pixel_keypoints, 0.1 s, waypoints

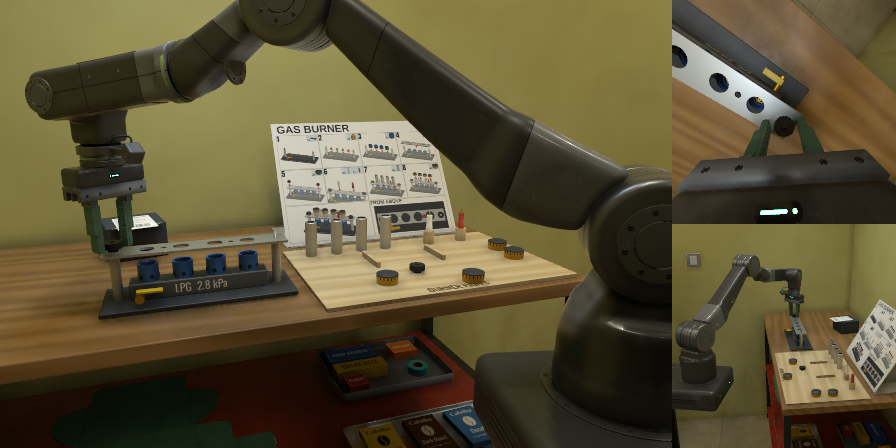R -352 28 805, 1 97 24, -54 21 -82, 39. Base. Camera 325, -1 -97 -24

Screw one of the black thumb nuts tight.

R268412499288520490267529511 B500500500
